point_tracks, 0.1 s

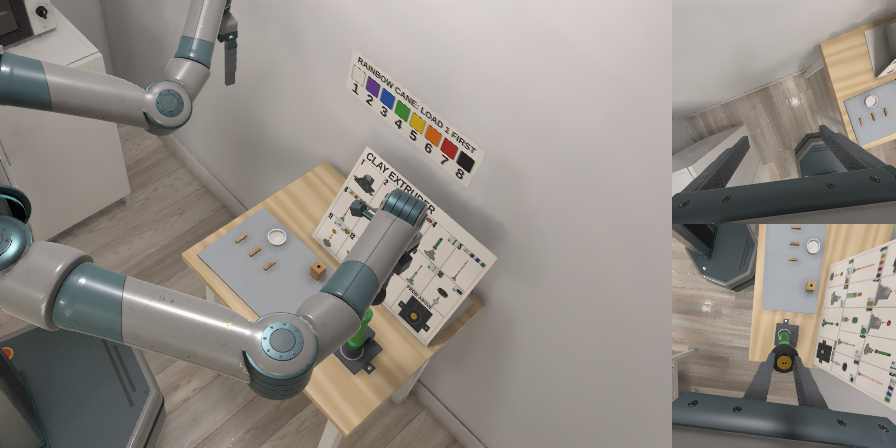R 79 130 1305, -13 57 81, 73 -50 47, 33. L -300 -409 1625, -14 57 81, 51 74 -43, 128. Base. Camera 1434, 13 -57 -81
0: (385.6, 255.6, 1.208)
1: (364.6, 294.1, 1.292)
2: (383.0, 279.9, 1.318)
10: (216.0, 22.5, 1.528)
11: (229.7, 80.2, 1.593)
12: (204.3, 43.4, 1.657)
base: (0.000, 0.000, 0.000)

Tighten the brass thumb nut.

0: (385.7, 255.7, 1.208)
1: (372.4, 298.3, 1.290)
2: (375.7, 276.0, 1.321)
10: (216.0, 22.4, 1.528)
11: (229.7, 80.2, 1.593)
12: (204.4, 43.4, 1.657)
